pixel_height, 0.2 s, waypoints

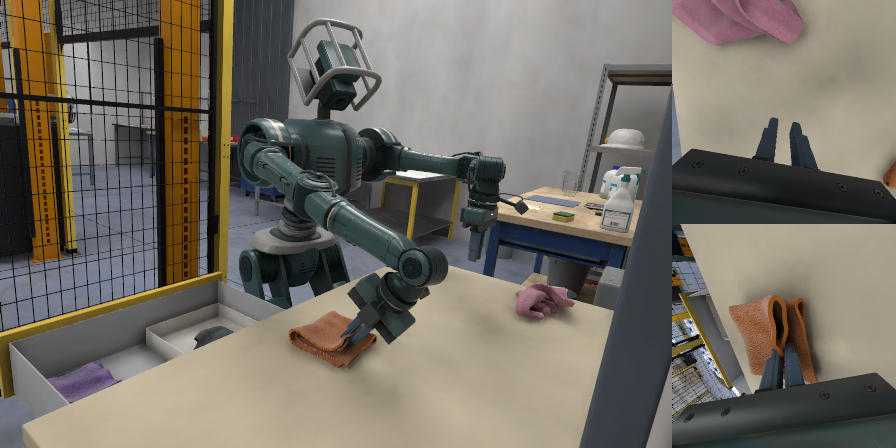R 58 383 707, -48 81 33, 67 58 -46, 5. L 364 290 987, 0 100 0, -60 0 -80, 18. Base. Camera 568, 2 24 97, 100 -8 0

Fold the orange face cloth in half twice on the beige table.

R348336187500500500495 L474254278500500500501 B500500500
